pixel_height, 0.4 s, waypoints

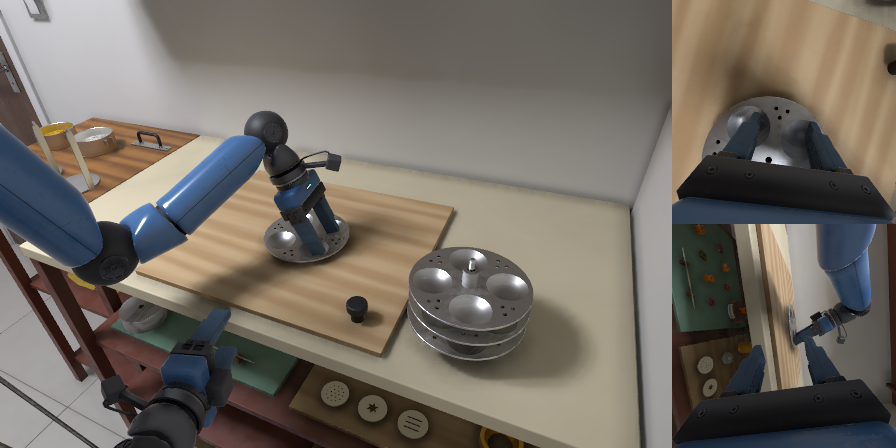R -199 502 452, 14 17 97, 2 -99 17, 56. L -57 516 700, 38 91 -15, -36 -1 -93, 63. Base. Camera 550, -4 57 82, 100 7 0

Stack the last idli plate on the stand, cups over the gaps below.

R222335048 L310251031501490500499 B500500500
